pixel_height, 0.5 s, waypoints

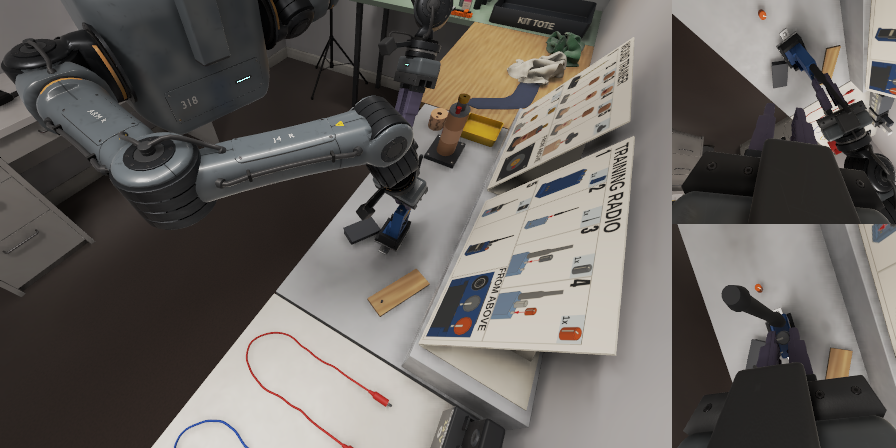R 159 514 458, 32 87 37, 76 0 -65, 15. L 153 399 597, -16 90 -41, 28 -35 -89, 24. Base. Camera 673, 0 80 60, 100 0 0

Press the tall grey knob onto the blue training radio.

R403203147500500500485 L403119274501501499500 B500500500
